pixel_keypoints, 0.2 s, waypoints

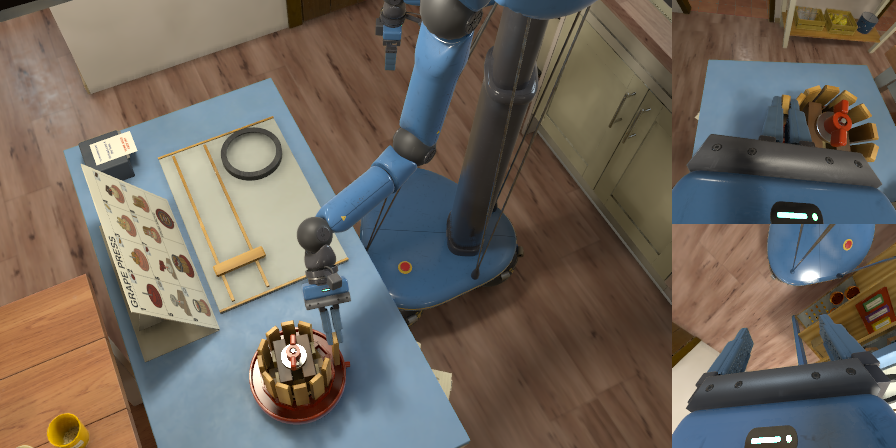R 157 -491 1966, 2 51 86, -7 86 -51, 94. L -3 241 1460, 18 98 8, -98 19 -9, 10. Base. Camera 2355, -2 -51 -86

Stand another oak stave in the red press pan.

R555196500 L485587502491670502500668502 B500500500
